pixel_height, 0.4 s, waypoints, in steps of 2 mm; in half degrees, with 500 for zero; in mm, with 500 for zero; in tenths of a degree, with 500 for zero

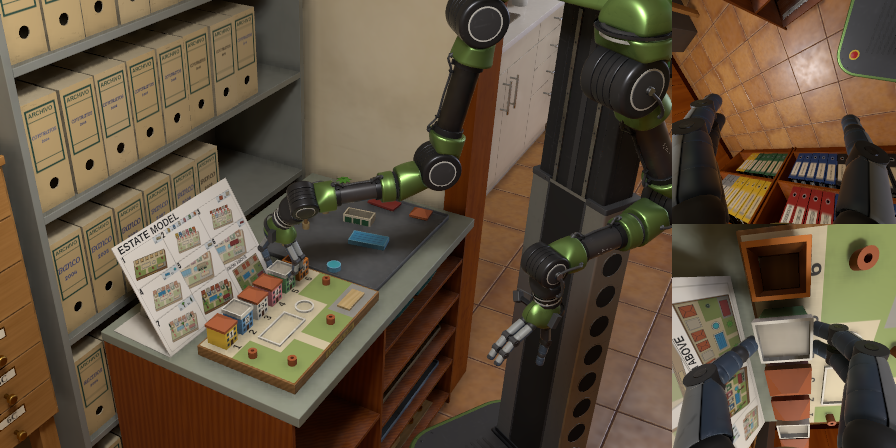R -141 1221 1789, 0 100 0, 87 0 -49, 55, tips 0 -36 145, 12 36 147, -12 36 146. L 401 1172 1371, -38 90 -22, 79 43 44, 126, tips 0 75 145, 12 -74 147, -12 -74 147. Base. Camera 2095, 0 52 85, 100 0 0

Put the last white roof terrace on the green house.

R280267436500500500503t500498500i500502500m500502500 L518357461500500500500 B500500500
